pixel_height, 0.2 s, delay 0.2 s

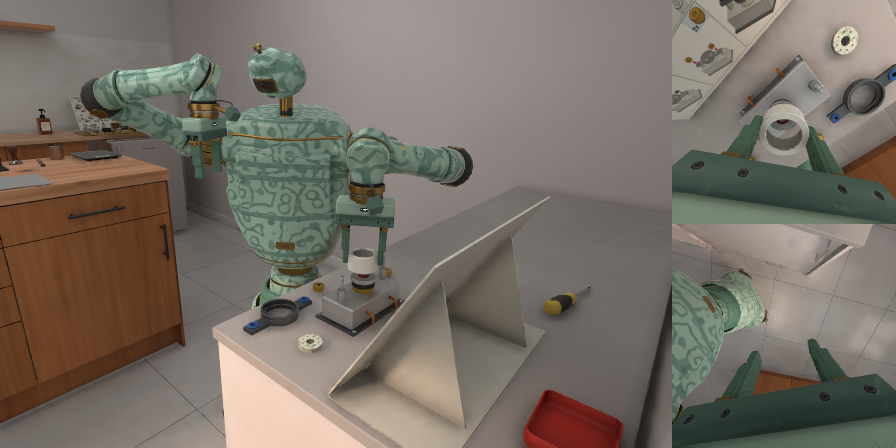R -296 198 957, 0 100 1, -25 1 -97, 65. L 62 327 757, 0 100 0, -99 0 13, 58. Base. Camera 447, 1 32 95, 100 -2 0

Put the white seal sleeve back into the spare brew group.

R208169249 L363259113500500501493 B500500500
